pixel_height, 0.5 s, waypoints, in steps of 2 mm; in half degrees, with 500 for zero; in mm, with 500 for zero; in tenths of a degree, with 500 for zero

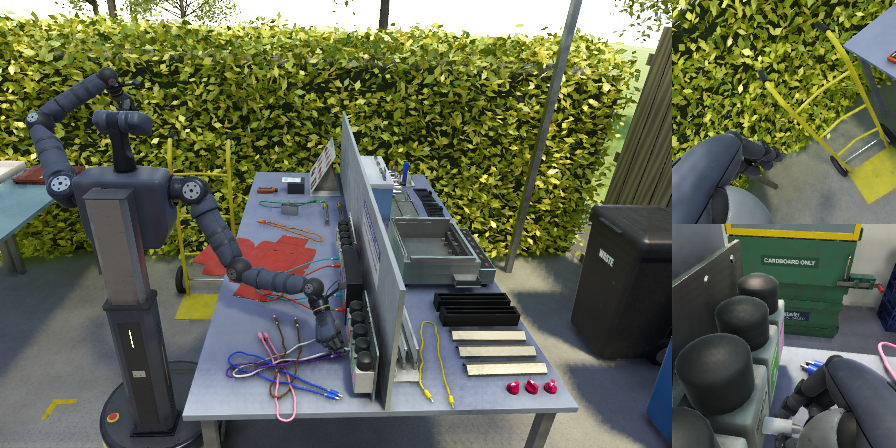R 68 1012 1103, 56 82 -6, -11 0 -99, 0, tips 8 41 122, 16 62 127, 6 45 63, -10 43 56, -22 41 51. L -889 492 1928, 0 100 0, 6 0 -100, 96, tips 15 12 123, 21 -106 124, 4 -106 125, -13 -107 122, -28 -104 102. Base. Camera 1081, 2 45 89, 100 -4 0

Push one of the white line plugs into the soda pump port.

R343348035500485499505t500494501i500506500m500500500r500500500l500500500 L129118295500500500500 B500500500
